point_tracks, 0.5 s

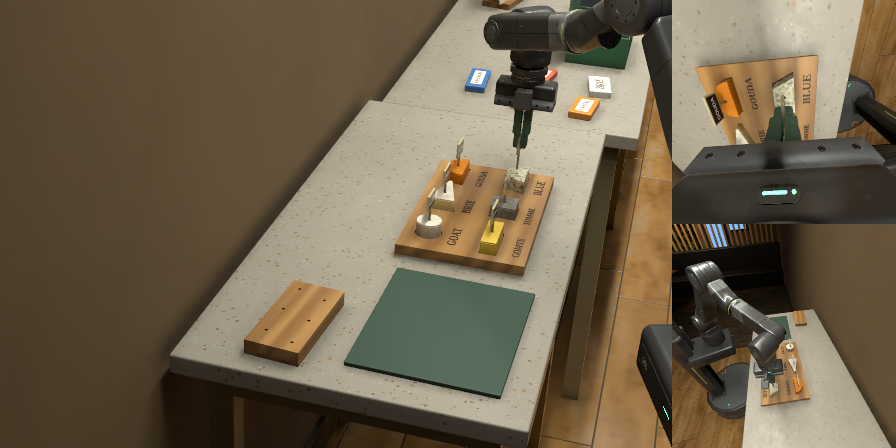R 355 -160 2155, -4 90 43, 95 17 -25, 3. Base. Camera 991, 3 -88 -48
0: (526.6, 80.3, 2.104)
1: (513.5, 139.0, 2.158)
2: (525.3, 140.8, 2.152)
base: (0.000, 0.000, 0.000)

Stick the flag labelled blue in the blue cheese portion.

0: (525.8, 85.4, 2.109)
1: (513.5, 144.0, 2.163)
2: (523.8, 145.5, 2.158)
